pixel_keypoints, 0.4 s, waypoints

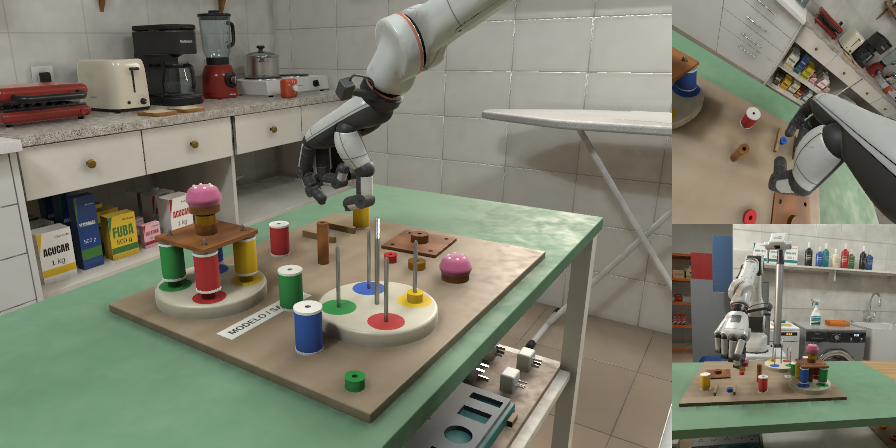R 0 -27 945, 3 95 30, -70 -20 69, 27, tips 23 33 155, 23 100 157, 9 62 105, -14 57 94, -30 56 84. Camera 339, -2 -95 -30

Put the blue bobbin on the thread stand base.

R485398569499502569476494565t500500500i500500500m500500500r500500500l500500500
